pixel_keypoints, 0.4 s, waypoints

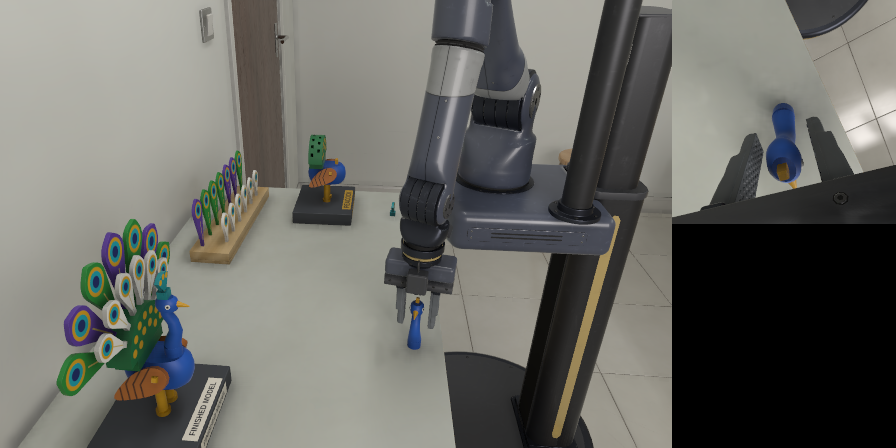R 139 161 924, 0 89 46, 96 13 -25, 42. Base. Camera 1392, 0 -89 -46

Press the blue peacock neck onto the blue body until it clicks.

R583571515560652514596661514 B500500500
